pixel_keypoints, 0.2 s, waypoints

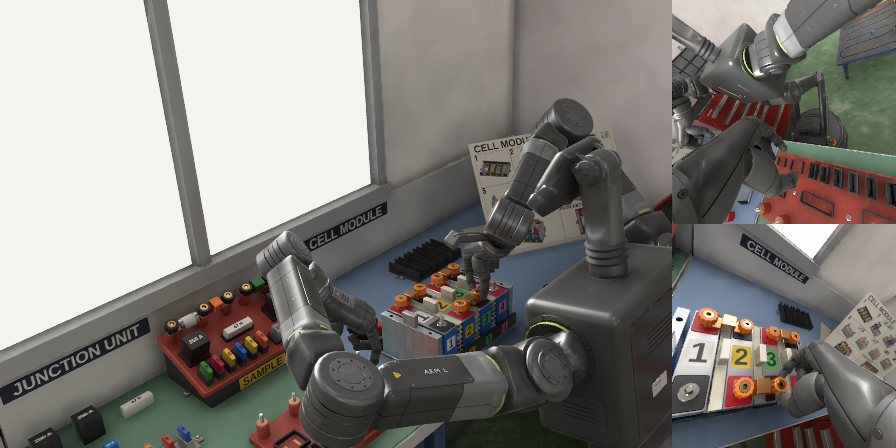R 287 134 1455, 8 91 42, -23 -39 89, 8, tips 9 31 124, 17 63 125, 6 45 62, -10 43 56, -22 42 51. L 35 236 1217, 8 91 42, -99 4 12, 20, tips 15 -22 124, 15 -71 126, 7 -43 74, -10 -40 66, -22 -39 59. Base. Camera 1724, -8 -91 -41

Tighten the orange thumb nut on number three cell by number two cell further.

R639517500642600502637592498t500499500i500501500m500500500r500500499l501499500 L514615500507705500533705500t500500500i500500500m500500500r500500500l501500499 B500500500
